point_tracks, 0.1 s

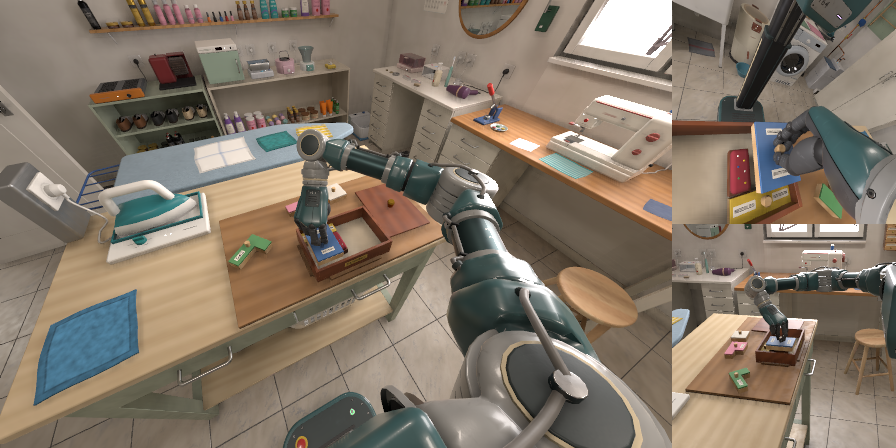R -35 34 585, 5 69 72, -14 72 -68, 6, tips 15 34 124, 24 55 127, 6 55 125, -10 43 56, -22 42 51. Base. Head -26 48. Camera 570, 0 -66 -75
0: (316.2, 201.4, 0.498)
1: (322.3, 232.5, 0.594)
2: (320.5, 240.0, 0.576)
3: (0.015, 0.034, 0.124)
4: (0.024, 0.055, 0.127)
5: (0.006, 0.055, 0.125)
6: (-0.010, 0.043, 0.056)
7: (-0.022, 0.042, 0.051)
base: (0.000, 0.000, 0.000)
head: (-0.449, 0.842)

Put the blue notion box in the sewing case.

0: (316.1, 203.1, 0.501)
1: (322.0, 234.5, 0.595)
2: (320.6, 240.4, 0.582)
3: (0.017, 0.046, 0.121)
4: (0.021, 0.045, 0.123)
5: (0.006, 0.052, 0.123)
6: (-0.010, 0.043, 0.055)
7: (-0.021, 0.042, 0.051)
